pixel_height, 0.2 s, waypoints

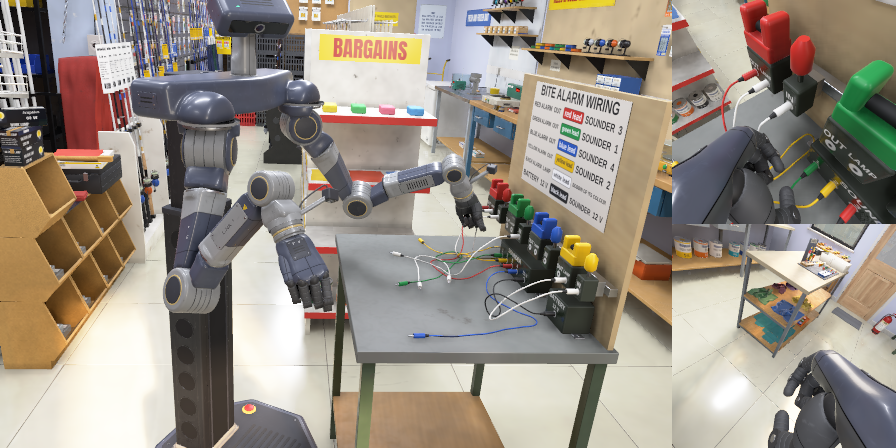R -2 478 899, 24 97 9, 35 0 -94, 8, tips 17 30 106, 18 63 108, 7 44 74, -10 40 66, -21 39 60. L 478 560 1571, 40 85 -36, -25 -28 -93, 9, tips 17 -30 106, 18 -64 108, 6 -44 74, -10 -41 66, -21 -39 59. Base. Camera 661, 2 33 94, 100 -5 0

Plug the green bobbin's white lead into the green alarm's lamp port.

R321305184500500500501t500500500i500500500m500500500r500500500l501500499 L481226120501518500501t500500500i499500500m500500500r500500500l501500500 B500500500
